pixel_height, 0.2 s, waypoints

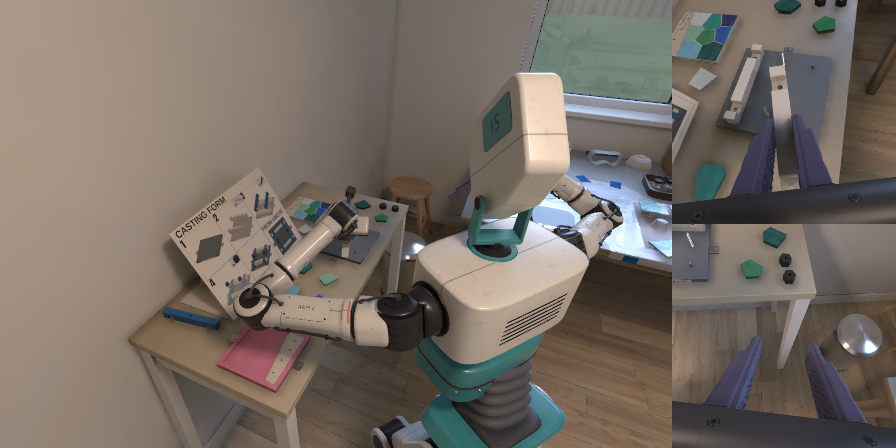R 421 683 1175, -50 77 39, 62 0 79, 50. L 33 718 978, 7 73 68, 100 0 -10, 19. Base. Camera 844, 0 57 82, 100 0 0

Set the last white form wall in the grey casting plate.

R456193161 L347234124500502500481 B500500500
